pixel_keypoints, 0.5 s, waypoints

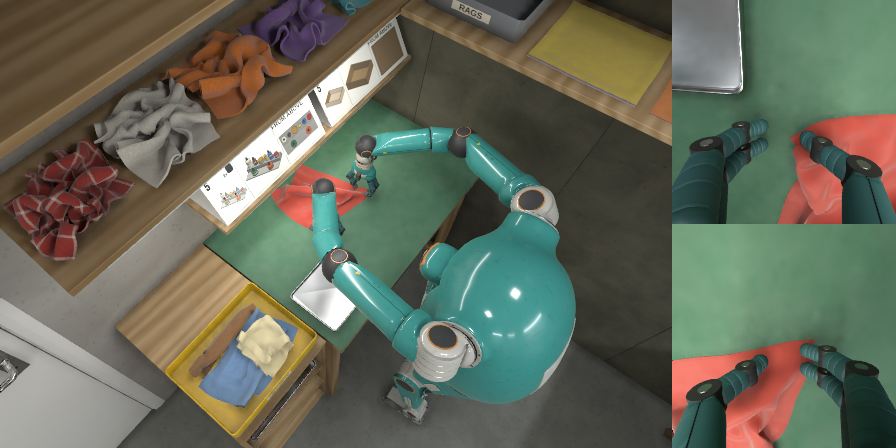R 93 -129 1708, -2 51 86, 86 45 -25, 34, tips 0 -26 146, 12 25 147, -12 25 147. L -24 26 1612, 6 55 83, -79 -49 38, 34, tips 0 26 145, 12 -25 147, -12 -25 147. Base. Camera 1422, 1 -51 -86

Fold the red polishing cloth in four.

R527415500517440501532451499t500500500i500500500m500500500 L489481503485504504499518501t500499500i500500500m500500500 B500500500
